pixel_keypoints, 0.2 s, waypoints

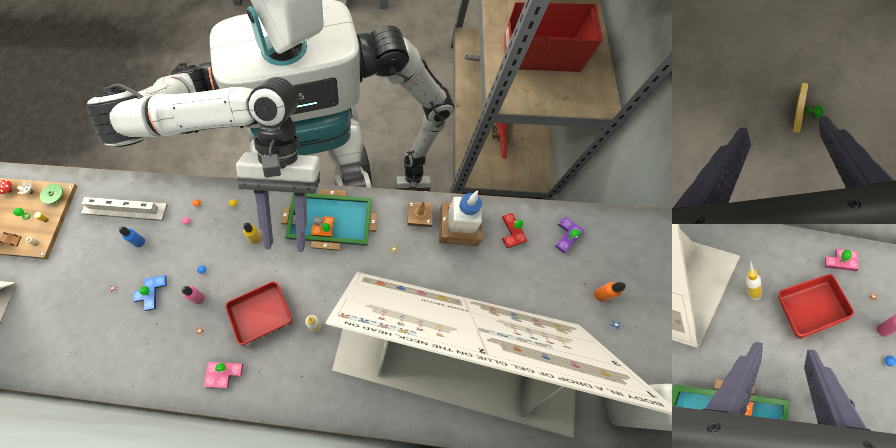R -94 33 758, 0 83 55, -99 -7 10, 50. L 306 -49 1691, 5 75 66, -100 1 6, 80. Base. Camera 1601, -6 -40 -92

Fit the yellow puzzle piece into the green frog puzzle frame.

R445442508 L575447503 B500500500
